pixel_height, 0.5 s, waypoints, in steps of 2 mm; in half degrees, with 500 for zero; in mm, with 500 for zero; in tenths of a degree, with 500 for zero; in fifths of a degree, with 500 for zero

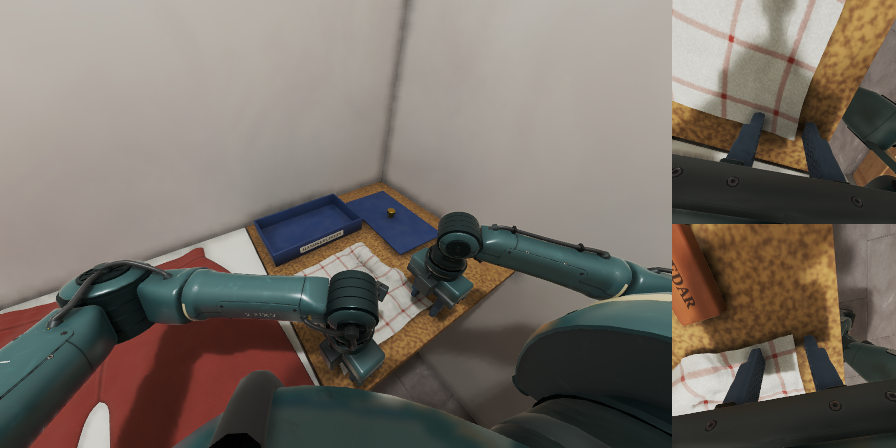R 201 459 276, 0 100 2, 53 2 -85, 43. L 19 459 155, -1 100 2, 60 2 -80, 42. Base. Head -17 40. Camera 1272, 0 64 77, 100 0 0

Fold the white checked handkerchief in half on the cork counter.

R425303404499500500491 L346363405500500500494 B500500500 E499500
